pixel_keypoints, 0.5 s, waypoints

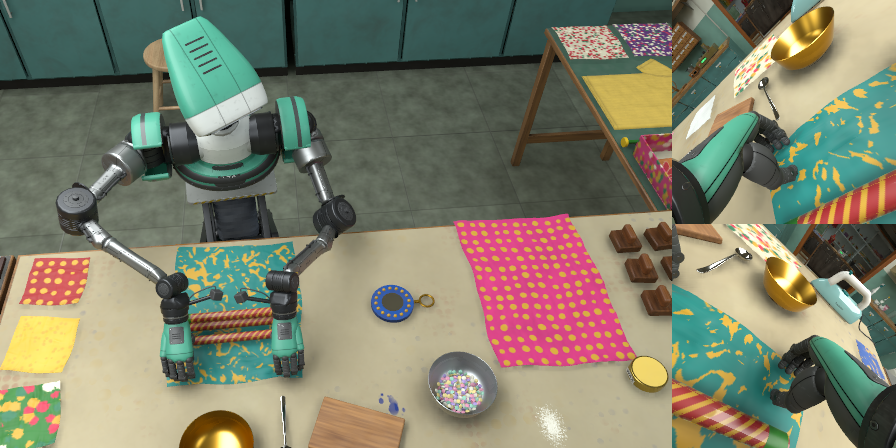R -362 353 1542, 0 68 73, 11 73 -68, 33, tips 14 22 125, 21 70 125, 4 69 126, -12 71 121, -28 76 110. L -135 346 1554, -1 67 74, -10 -74 67, 33, tips 15 -22 125, 21 -70 126, 4 -70 125, -13 -70 122, -27 -73 109. Base. Camera 2270, 1 -66 -75

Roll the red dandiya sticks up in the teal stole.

R346669504355699500354717508t500510499i500490500m500488499r500490500l500492500 L443664504445693500446711508t500491500i500512500m500510500r500510500l500510500 B500500500
